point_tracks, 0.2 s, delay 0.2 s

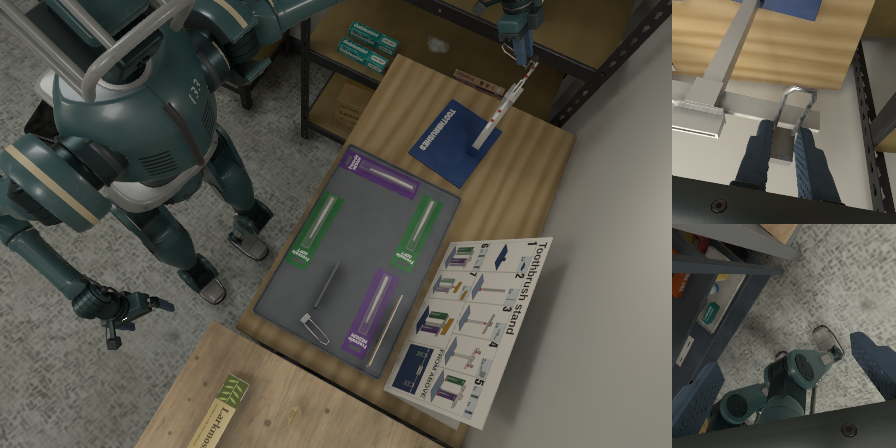R -487 244 1206, 26 35 90, -90 44 9, 110. L 439 -392 1069, 38 61 69, 61 -73 31, 21. Base. Camera 2002, 7 -34 -94
0: (117.9, 307.8, 1.098)
1: (170.7, 305.6, 1.200)
2: (128.2, 326.3, 1.212)
10: (518.0, 6.2, 0.986)
11: (527.9, 49.3, 1.075)
12: (519.4, 60.1, 1.063)
base: (0.000, 0.000, 0.000)

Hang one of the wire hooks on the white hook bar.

0: (118.0, 307.8, 1.098)
1: (170.8, 305.7, 1.200)
2: (128.2, 326.3, 1.212)
10: (518.3, 10.7, 0.994)
11: (525.9, 56.0, 1.080)
12: (521.7, 61.2, 1.074)
